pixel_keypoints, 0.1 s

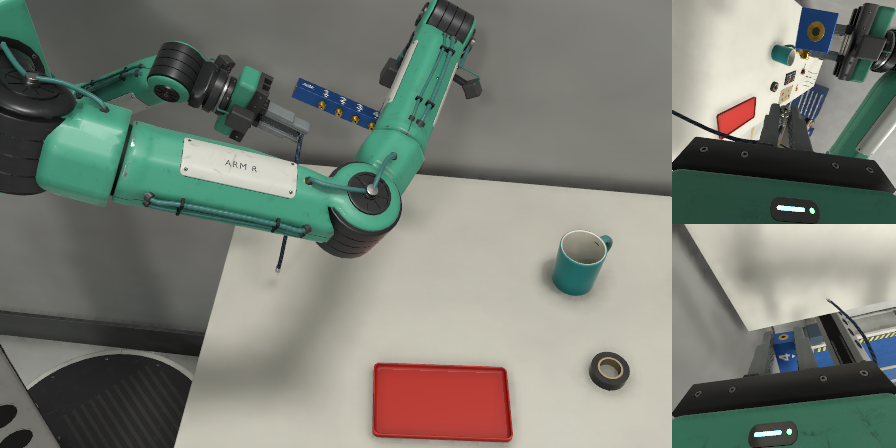R 77 -169 1376, -41 61 68, -12 71 -70, 25. L -59 -147 1297, 88 39 27, 47 -56 -68, 12. Camera 1214, -1 -64 -77

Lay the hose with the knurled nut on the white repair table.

R609280491574353485573363498 L416319496482374511475384504
